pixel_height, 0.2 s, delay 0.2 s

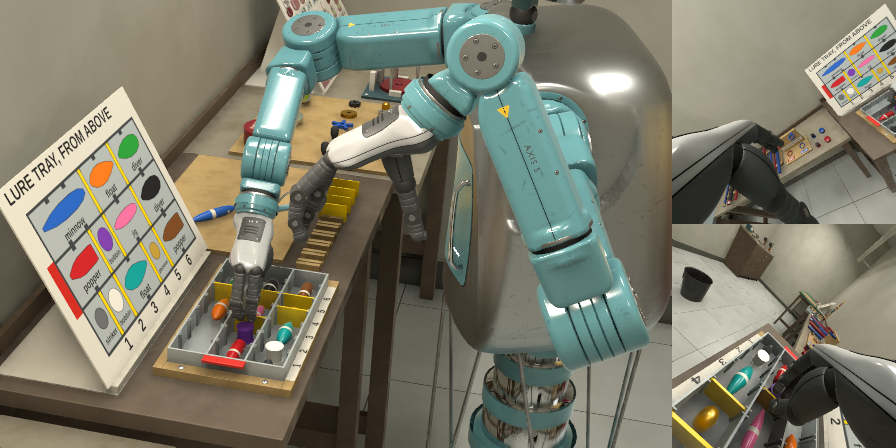R -82 855 1403, -4 99 -10, -19 -11 -98, 7, tips 15 36 124, 21 58 125, 4 58 125. L 50 511 1007, 0 100 0, 100 0 -1, 96, tips 15 12 123, 21 -106 124, 4 -106 125. Base. Camera 900, 2 45 89, 100 -5 0

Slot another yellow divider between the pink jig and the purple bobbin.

R249304052500500500505t500498500i500502500m500503500 B500500500
